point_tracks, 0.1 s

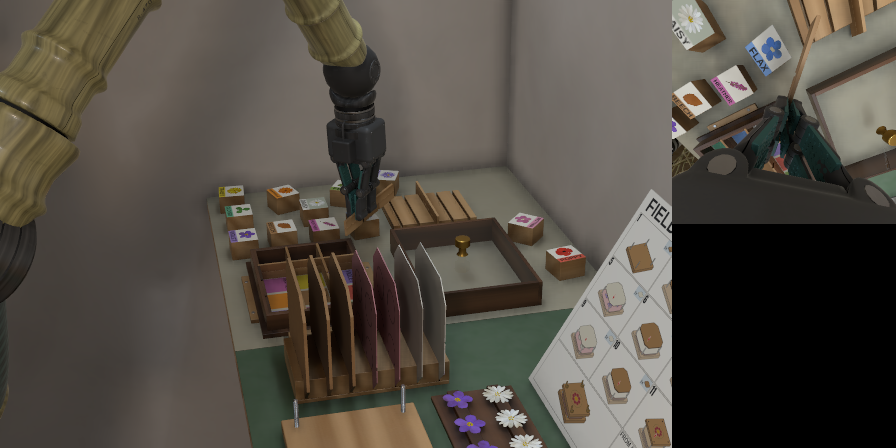R 41 -31 1774, 7 89 44, 85 18 -50, 3. Base. Camera 832, -4 -90 -43
0: (355.4, 135.3, 1.721)
1: (354.2, 202.5, 1.780)
2: (366.5, 204.9, 1.768)
base: (0.000, 0.000, 0.000)

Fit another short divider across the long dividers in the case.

0: (333.7, 145.6, 1.685)
1: (335.8, 213.6, 1.745)
2: (344.3, 216.9, 1.731)
